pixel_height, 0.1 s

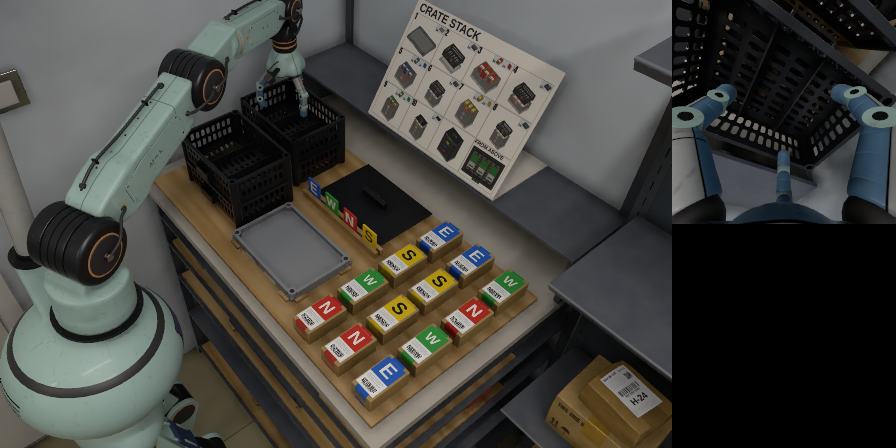R -127 916 1344, 0 100 0, -62 0 78, 115, tips 0 -66 147, 57 32 146, -57 32 146. Base. Camera 1091, 0 71 70, 100 0 0

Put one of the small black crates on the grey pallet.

R288111139500500500501t500501499i500500500m500500500 B500500500
